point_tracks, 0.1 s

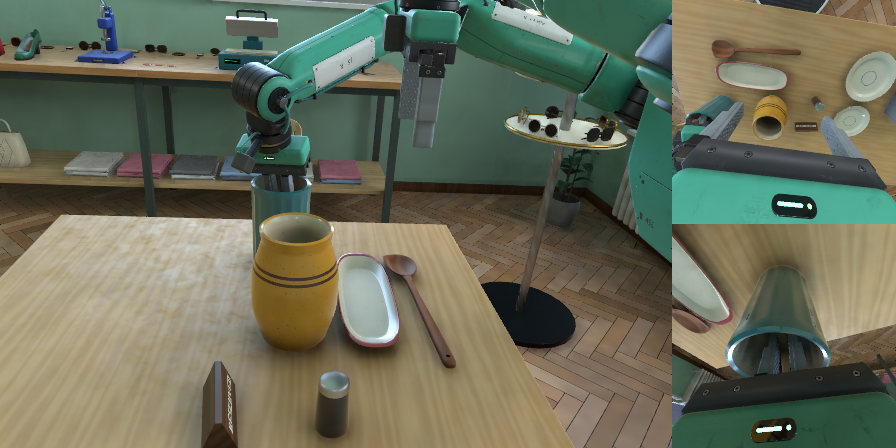R -94 -41 911, 7 73 67, -98 -6 17, 14. L 91 -119 607, -6 90 43, 1 43 -90, 110. Camera 474, 6 -90 -43
0: (270.8, 141.2, 0.830)
1: (290.5, 199.8, 0.908)
2: (271.8, 198.7, 0.914)
10: (427.5, 8.6, 0.555)
11: (422.7, 136.1, 0.548)
12: (406.1, 107.3, 0.666)

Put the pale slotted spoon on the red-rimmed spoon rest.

0: (271.6, 128.7, 0.827)
1: (287.4, 188.3, 0.907)
2: (276.2, 187.7, 0.910)
10: (427.6, 8.6, 0.555)
11: (422.8, 136.2, 0.548)
12: (406.1, 107.3, 0.666)
